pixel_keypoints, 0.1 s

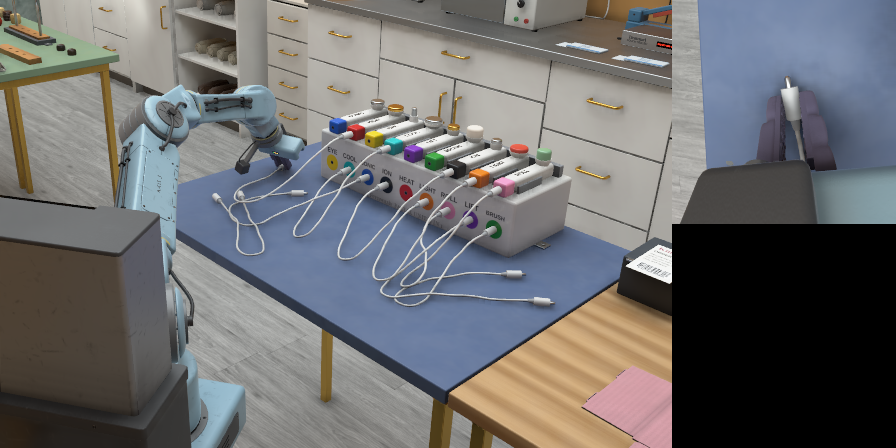R -128 -142 1854, 25 57 79, 86 24 -45, 12. Camera 706, 2 -90 -44

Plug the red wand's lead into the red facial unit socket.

R427351498440401496448403499
